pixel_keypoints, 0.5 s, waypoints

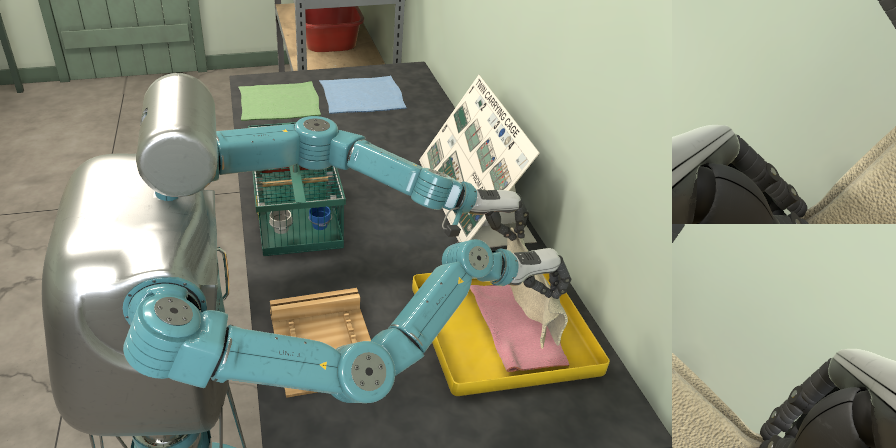R 410 123 1276, 50 63 60, 84 -51 -17, 0, tips 16 37 124, 22 51 126, 4 46 124. L 380 17 1417, 51 65 57, -86 47 23, 0, tips 16 -36 125, 22 -51 126, 3 -49 126. Base. Camera 1855, -1 -80 -60

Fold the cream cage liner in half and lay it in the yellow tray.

R712557524734610520743601519t504536482i496476488m502491494 L676471522697525518706517517t504463482i496527486m503513492
